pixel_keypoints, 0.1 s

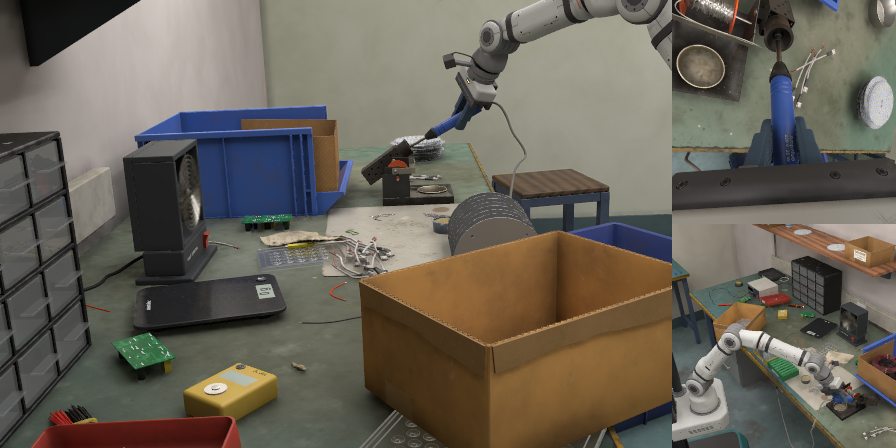R 282 -238 1833, -30 71 64, -21 -70 68, 23. Camera 1201, -5 -96 -27

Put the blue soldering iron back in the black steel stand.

R630290504611358508608350499
